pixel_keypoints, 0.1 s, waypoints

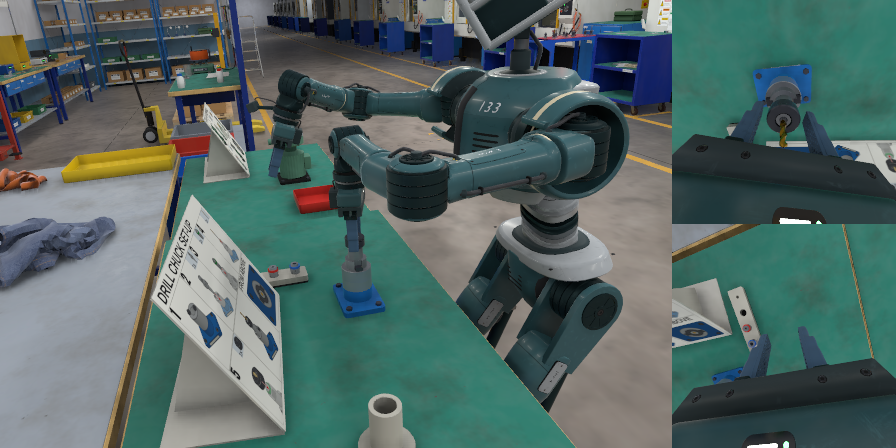R -154 -135 1285, -28 90 34, -12 -38 92, 40. L 40 32 1099, 8 92 39, -11 39 -91, 56. Base. Camera 1406, -7 -92 -39

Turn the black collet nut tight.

R449347500437423497437411503 L514441500517526517518515484 B500500500
